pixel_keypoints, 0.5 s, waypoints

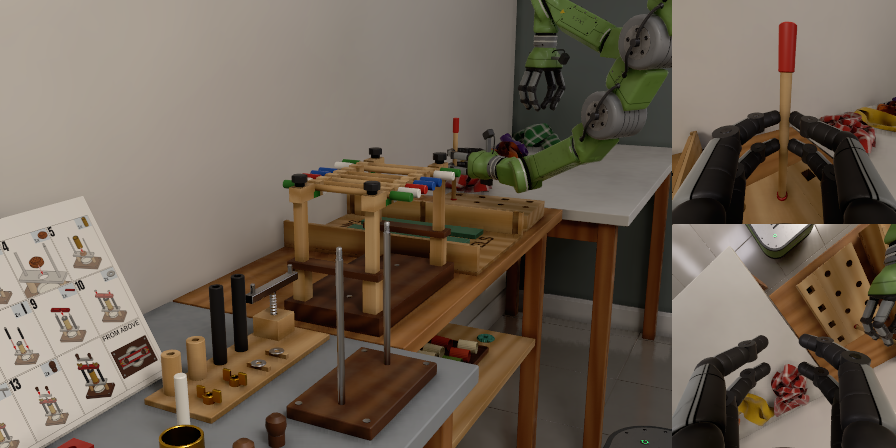R 542 -316 2125, -1 97 24, -90 10 -43, 33, tips 18 -25 146, 18 25 147, -18 24 146, -18 -25 147. L 312 -171 2082, -52 -22 83, 86 -15 50, 7, tips 18 12 146, 18 -11 146, -18 -11 146, -18 12 146. Base. Camera 1301, -2 -96 -26

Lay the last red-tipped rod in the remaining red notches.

R706252500709320499695321501t500499500i500500500m500499501r500501500 L649394496621384495615385497t500489495i500516492m500517492r500483492 B500500500
